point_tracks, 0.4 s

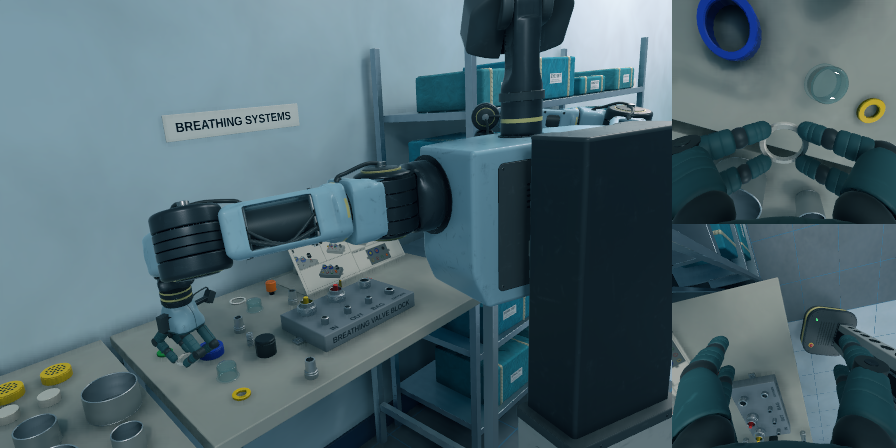R 388 -54 1212, 9 96 25, 49 18 -85, 112, tips 19 -66 131, 19 66 131, -19 66 131, -19 -66 131. L -292 278 932, 8 96 26, 85 7 -52, 21, tips 19 19 108, 19 -19 108, -19 -20 108, -19 19 108. Base. Camera 525, -9 -96 -25
0: (484.5, 156.0, 1.181)
1: (466.4, 198.9, 1.268)
2: (505.3, 206.0, 1.155)
3: (0.019, -0.066, 0.131)
4: (0.019, 0.066, 0.131)
5: (-0.019, 0.066, 0.131)
6: (-0.019, -0.066, 0.131)
10: (177.9, 307.3, 0.901)
11: (195.5, 364.7, 0.921)
12: (181.2, 360.2, 0.943)
13: (0.019, 0.019, 0.108)
14: (0.019, -0.019, 0.108)
15: (-0.019, -0.020, 0.108)
16: (-0.019, 0.019, 0.108)
base: (0.000, 0.000, 0.000)

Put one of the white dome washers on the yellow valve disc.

0: (484.4, 156.1, 1.182)
1: (466.4, 198.9, 1.268)
2: (505.2, 206.1, 1.156)
10: (216.0, 269.9, 0.948)
11: (228.1, 325.4, 0.969)
12: (221.8, 321.8, 0.988)
13: (0.019, 0.016, 0.107)
14: (0.019, -0.015, 0.106)
15: (-0.019, -0.015, 0.106)
16: (-0.019, 0.015, 0.106)
